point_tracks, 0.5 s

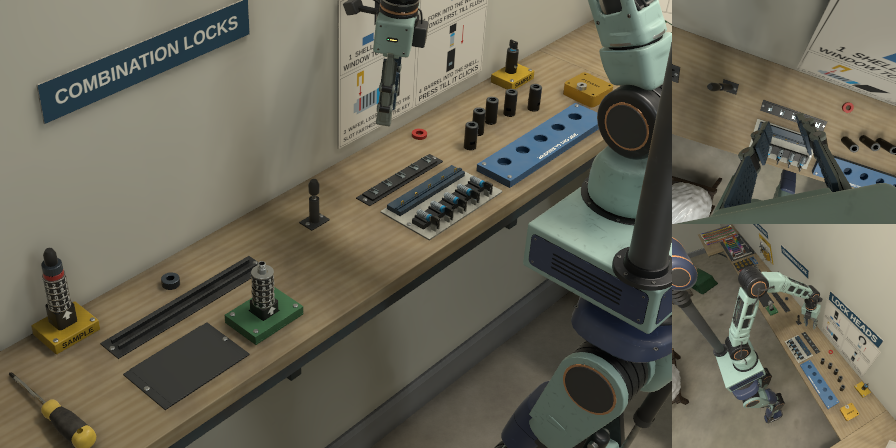R 88 -205 1914, -8 79 61, 19 -59 79, 44. Base. Camera 1154, 0 -80 -60
0: (393.5, 43.0, 1.841)
1: (383.2, 114.1, 1.889)
2: (388.8, 95.6, 1.939)
base: (0.000, 0.000, 0.000)

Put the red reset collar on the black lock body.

0: (422.4, 23.0, 1.925)
1: (406.2, 89.6, 1.979)
2: (419.9, 73.7, 2.024)
